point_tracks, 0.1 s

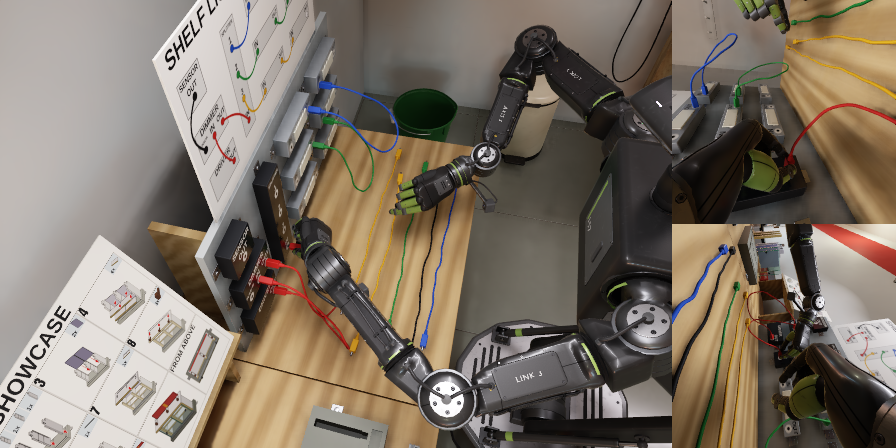R 142 -37 1231, -77 26 59, -46 41 -79, 8, tips 15 30 125, 15 63 126, 6 44 74, -10 40 66, -22 39 60. L -82 49 1170, -60 20 77, -35 80 -48, 0, tips 17 -37 124, 16 -58 126, 7 -45 62, -10 -43 56, -22 -42 50. Base. Camera 1066, -5 -60 -80
0: (442.6, 191.6, 1.161)
1: (398.8, 204.8, 1.242)
2: (394.4, 209.4, 1.220)
3: (0.015, 0.030, 0.125)
4: (0.015, 0.063, 0.126)
5: (0.006, 0.044, 0.074)
6: (-0.010, 0.040, 0.066)
7: (-0.022, 0.039, 0.060)
10: (330.1, 235.5, 1.077)
11: (295.9, 249.2, 1.165)
12: (299.4, 241.7, 1.175)
13: (0.017, -0.037, 0.124)
14: (0.016, -0.058, 0.126)
15: (0.007, -0.045, 0.062)
16: (-0.010, -0.043, 0.056)
17: (-0.022, -0.042, 0.050)
base: (0.000, 0.000, 0.000)

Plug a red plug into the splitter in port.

0: (442.2, 191.7, 1.161)
1: (398.5, 204.9, 1.242)
2: (394.1, 209.5, 1.221)
7: (-0.021, 0.039, 0.060)
10: (326.6, 237.2, 1.077)
11: (292.8, 249.7, 1.166)
12: (296.6, 242.3, 1.176)
13: (0.019, -0.068, 0.109)
14: (0.023, -0.025, 0.109)
